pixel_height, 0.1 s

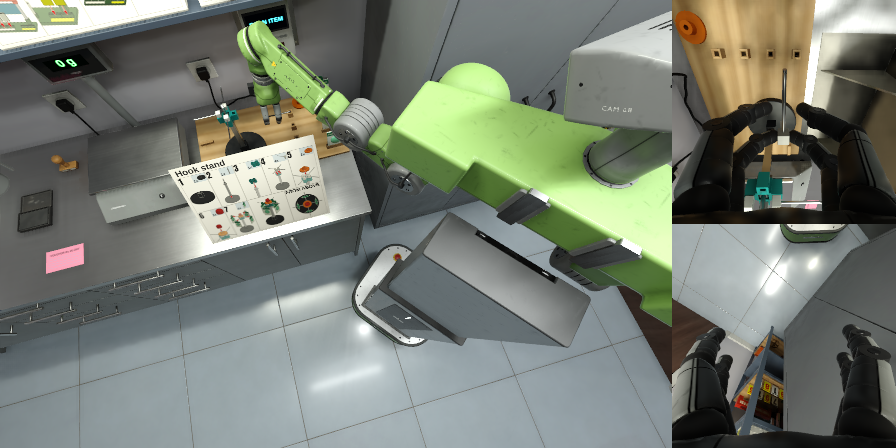R 830 890 514, 0 100 0, -81 0 58, 126, tips 18 -74 147, 18 74 147, -18 74 147, -18 -74 147. L -221 814 627, -9 100 -5, 25 -3 -97, 26, tips 18 21 147, 18 -21 147, -18 -13 145, -18 12 145. Base. Camera 1032, -2 95 31, 100 2 0

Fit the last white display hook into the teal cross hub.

R601155142 L257107254500501499501t500500500i500500500m500514494r500487494 B500500500
